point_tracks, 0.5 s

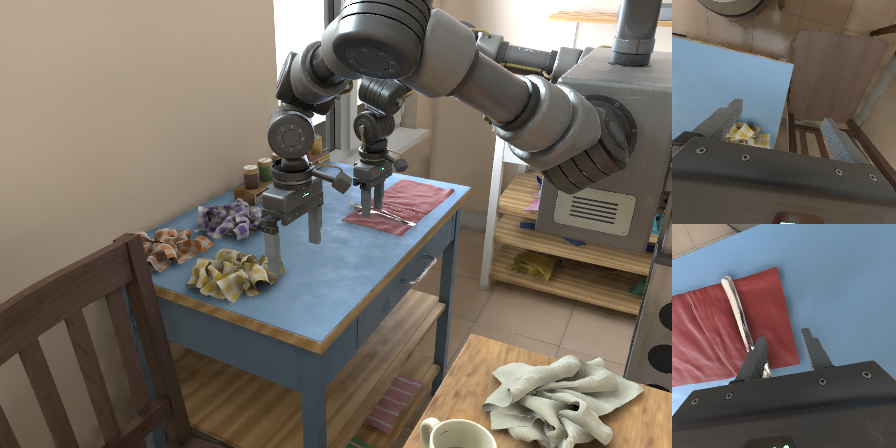R 89 -38 1426, 1 90 43, -54 37 -76, 48. L -68 45 991, 1 90 43, -51 37 -78, 110. Base. Camera 1385, -1 -90 -43
0: (372.4, 160.6, 1.374)
1: (378.1, 202.6, 1.452)
2: (364.4, 212.1, 1.400)
10: (291.9, 183.3, 0.940)
11: (271.8, 265.8, 0.941)
12: (315.2, 234.6, 1.042)
base: (0.000, 0.000, 0.000)

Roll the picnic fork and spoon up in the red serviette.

0: (369.6, 171.2, 1.383)
1: (374.6, 212.3, 1.458)
2: (363.7, 220.9, 1.418)
10: (291.7, 183.4, 0.940)
11: (271.7, 265.9, 0.941)
12: (315.0, 234.7, 1.042)
